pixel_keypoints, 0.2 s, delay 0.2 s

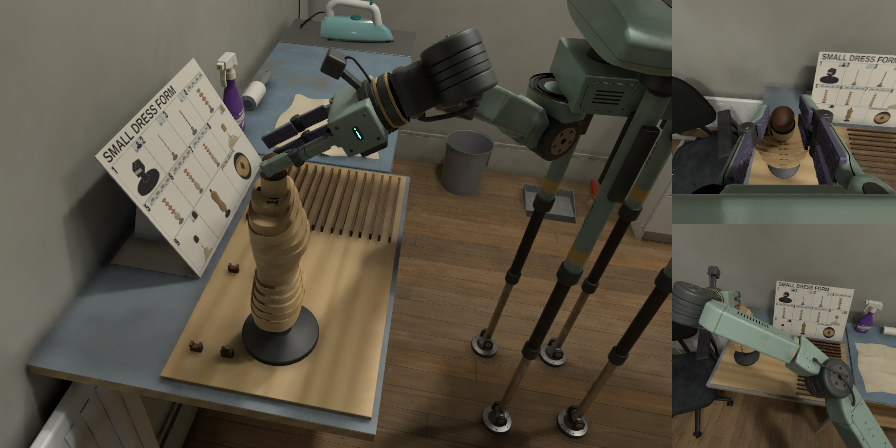R -74 -91 664, -86 33 39, 10 -64 76, 38. Base. Camera 756, 4 -76 -65

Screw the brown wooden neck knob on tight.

R511299572451408510433375501 B500500500
